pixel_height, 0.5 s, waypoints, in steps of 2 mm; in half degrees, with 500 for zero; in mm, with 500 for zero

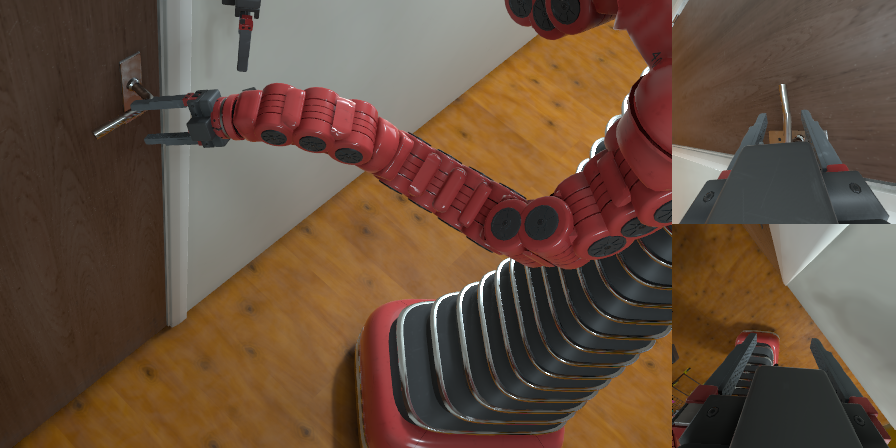R -3 948 1004, 0 100 0, -4 0 100, 80. L -143 964 822, -87 45 20, -37 -86 34, 50. Camera 2009, 14 82 56, 99 -17 0

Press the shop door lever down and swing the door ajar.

R242045530500500500500 L109124507500499500460
